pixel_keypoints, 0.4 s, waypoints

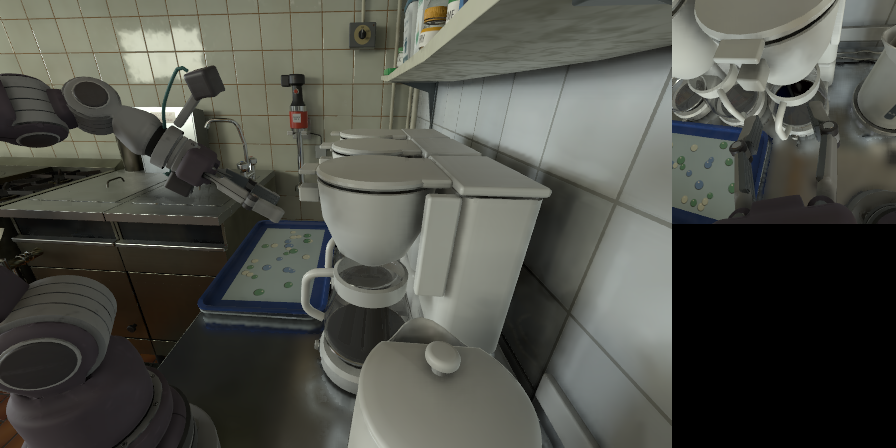R -83 -26 357, 78 45 44, 26 39 -88, 44. Camera 421, 0 -91 -41

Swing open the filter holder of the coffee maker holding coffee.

R346357625436432562428453568
